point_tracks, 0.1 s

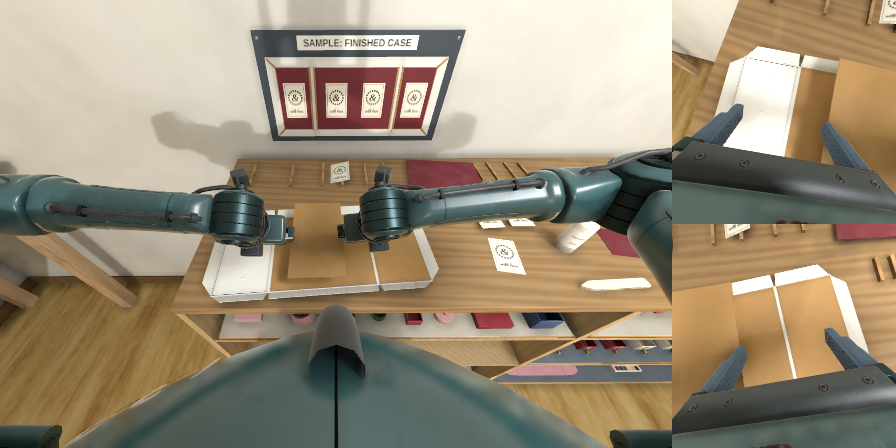R 77 19 541, 6 16 99, 99 -11 -5, 108. L -158 27 527, -15 17 97, 99 2 15, 108. Base. Head 0 48. Camera 487, 0 -67 -74
0: (376.2, 223.1, 0.423)
1: (341.3, 235.1, 0.544)
2: (400.5, 228.7, 0.538)
10: (249.6, 227.1, 0.410)
11: (290.9, 236.3, 0.536)
12: (228.2, 235.6, 0.517)
base: (0.000, 0.000, 0.000)
head: (0.001, 0.837)

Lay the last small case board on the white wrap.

0: (375.0, 223.4, 0.421)
1: (338.7, 235.5, 0.541)
2: (398.7, 229.0, 0.538)
10: (250.5, 226.8, 0.409)
11: (293.1, 235.8, 0.535)
12: (229.6, 235.4, 0.518)
base: (0.000, 0.033, 0.000)
head: (-0.001, 0.837)
